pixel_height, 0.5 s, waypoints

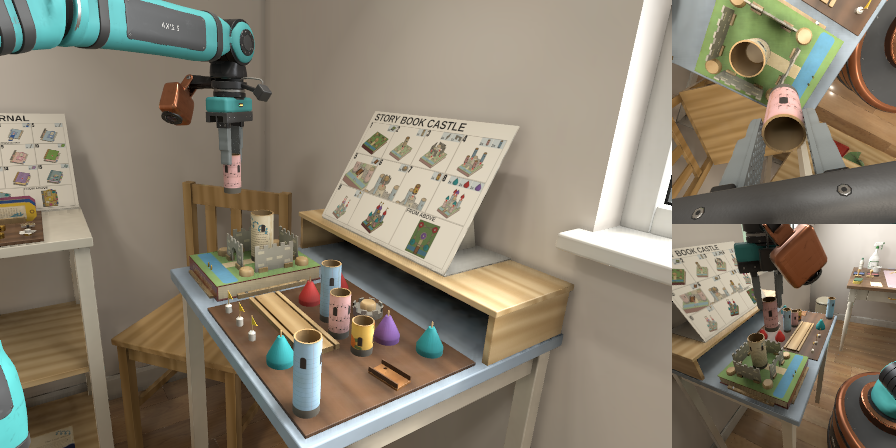R -212 146 936, 1 100 -1, -27 -1 -96, 35. Camera 415, 1 29 96, 100 -4 0

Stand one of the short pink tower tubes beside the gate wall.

R222199164501502501498
